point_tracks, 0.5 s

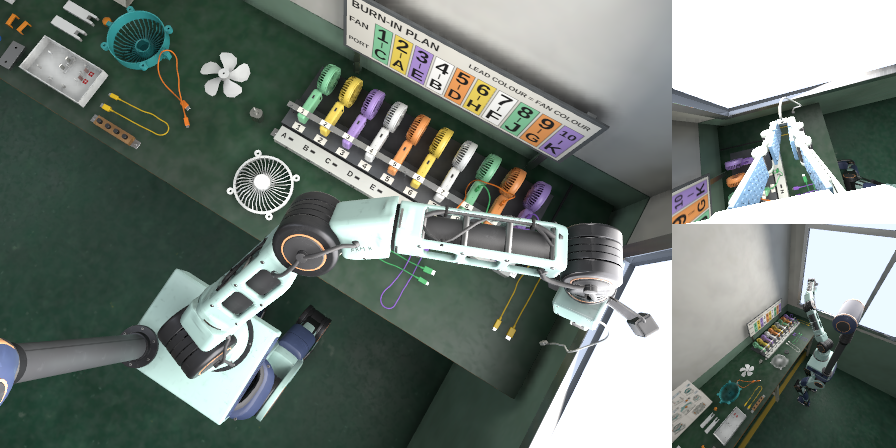R 424 155 784, 41 41 81, -52 84 -16, 15. Base. Camera 1232, -1 -20 -98
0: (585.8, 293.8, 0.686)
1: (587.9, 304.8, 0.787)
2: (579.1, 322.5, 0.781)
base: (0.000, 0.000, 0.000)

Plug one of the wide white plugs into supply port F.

0: (591.5, 312.5, 0.681)
1: (591.8, 325.5, 0.780)
2: (586.8, 335.9, 0.777)
